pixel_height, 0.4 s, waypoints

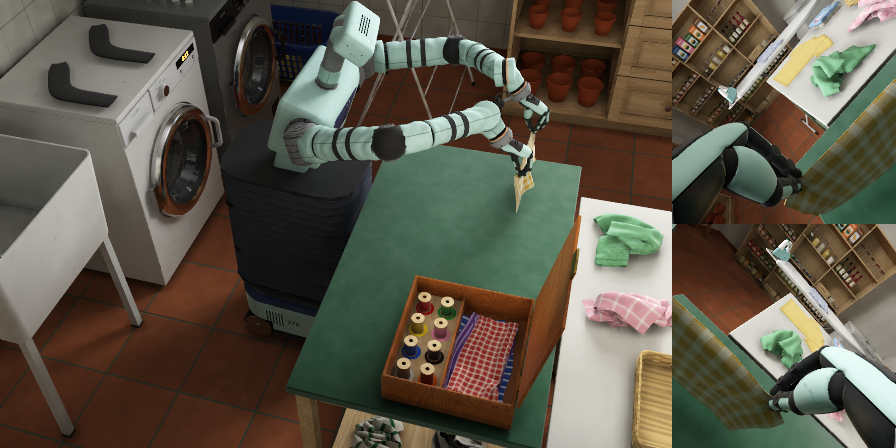R 437 1395 1626, 7 100 -2, 93 -7 -36, 0, tips 13 37 105, 18 47 105, 4 42 106. L 513 1393 1810, 7 100 -2, -94 7 35, 0, tips 12 -31 104, 19 -38 104, 4 -40 104. Base. Camera 1550, -4 69 72, 100 5 0

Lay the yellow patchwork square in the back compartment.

R485139251495500485500t502521491i499489495m500492496 L502098253495500486500t502483494i497512494m500504498 B500500500
